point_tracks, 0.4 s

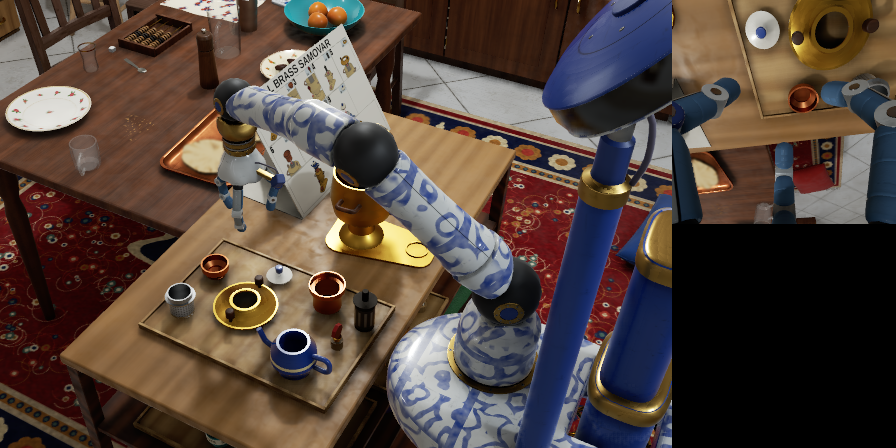R -174 -26 1583, 1 76 65, -92 26 -29, 72, tips 0 -48 147, 37 21 146, -36 21 146. Base. Camera 1209, 0 -76 -65
0: (240.2, 159.7, 1.505)
1: (267.8, 203.8, 1.596)
2: (222.5, 215.7, 1.570)
3: (0.000, -0.048, 0.147)
4: (0.037, 0.021, 0.146)
5: (-0.036, 0.021, 0.146)
base: (0.000, 0.000, 0.000)

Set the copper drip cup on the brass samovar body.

0: (209.7, 189.1, 1.563)
1: (238.4, 233.5, 1.647)
2: (192.4, 237.9, 1.637)
3: (0.000, -0.044, 0.146)
4: (0.037, 0.022, 0.147)
5: (-0.037, 0.021, 0.147)
